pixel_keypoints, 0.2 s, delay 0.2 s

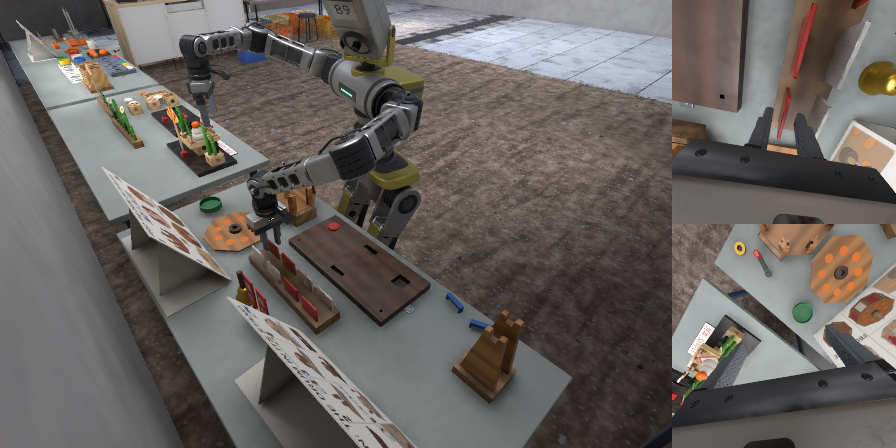R -414 -357 1190, 2 78 63, 9 63 -77, 110. L -192 57 1083, 1 78 63, -76 41 -49, 30. Base. Camera 800, -1 -78 -63

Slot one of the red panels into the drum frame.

R365281500 L431482505 B500500500
